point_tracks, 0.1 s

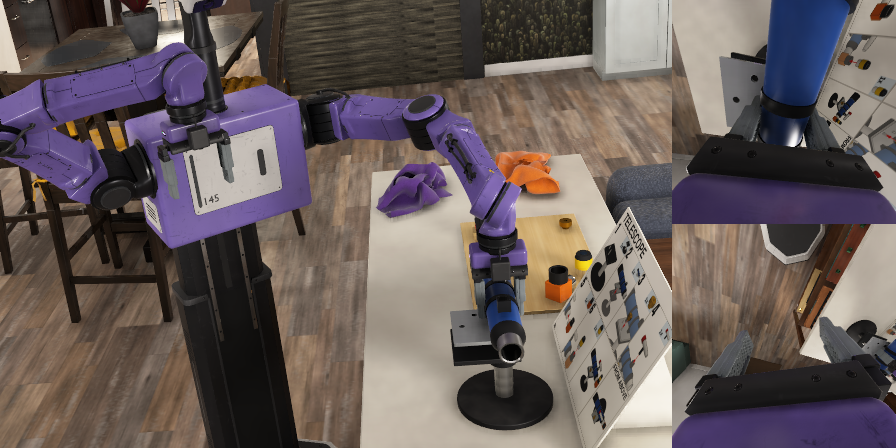R -242 -74 1659, 12 90 43, 88 -29 38, 94. L 292 148 1642, 11 90 42, 99 -8 -9, 57. Base. Camera 1064, -12 -90 -43
0: (187.9, 118.5, 1.608)
1: (170.2, 190.6, 1.638)
2: (229.6, 173.0, 1.681)
10: (496.6, 246.3, 1.592)
11: (521.3, 304.9, 1.639)
12: (477.6, 308.1, 1.646)
base: (0.000, 0.000, 0.000)

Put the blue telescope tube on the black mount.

0: (187.4, 118.3, 1.609)
1: (169.8, 190.4, 1.638)
2: (229.1, 172.8, 1.681)
10: (495.5, 246.7, 1.592)
11: (517.8, 305.1, 1.640)
12: (479.6, 307.9, 1.647)
